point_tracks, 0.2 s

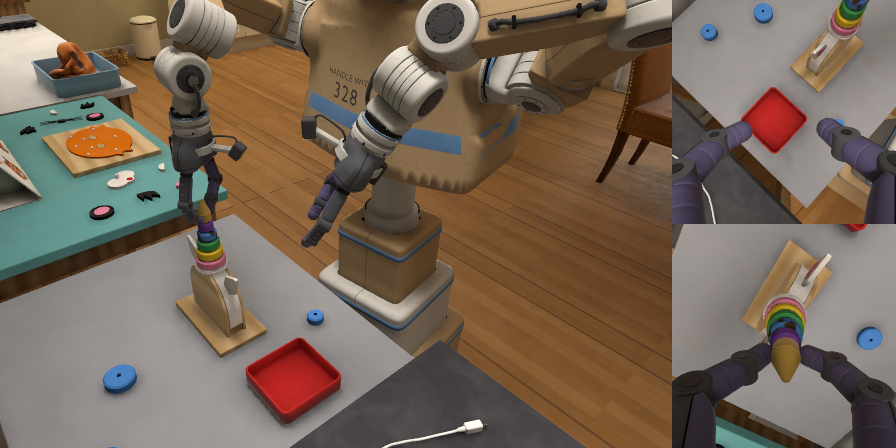R -222 -20 864, -1 84 55, -32 52 -79, 17, tips 0 -16 146, 0 18 146. L -33 1 719, -51 69 51, 8 -55 83, 50, tips 0 34 146, 0 -33 147. Base. Camera 704, 1 -84 -55
0: (193.1, 145.7, 0.798)
1: (208.8, 205.7, 0.879)
2: (197.2, 216.7, 0.850)
3: (0.000, -0.016, 0.146)
4: (0.000, 0.018, 0.146)
10: (357.1, 158.6, 0.657)
11: (314.4, 210.4, 0.748)
12: (308.5, 237.8, 0.690)
13: (0.000, 0.034, 0.146)
14: (0.000, -0.033, 0.147)
base: (0.000, 0.000, 0.000)

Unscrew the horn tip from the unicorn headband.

0: (193.0, 145.2, 0.798)
1: (204.1, 207.2, 0.873)
2: (202.0, 214.2, 0.855)
3: (0.000, -0.002, 0.140)
4: (0.000, -0.001, 0.138)
10: (357.2, 158.6, 0.657)
11: (314.5, 210.2, 0.748)
12: (308.5, 237.8, 0.690)
13: (0.000, 0.033, 0.146)
14: (0.000, -0.032, 0.147)
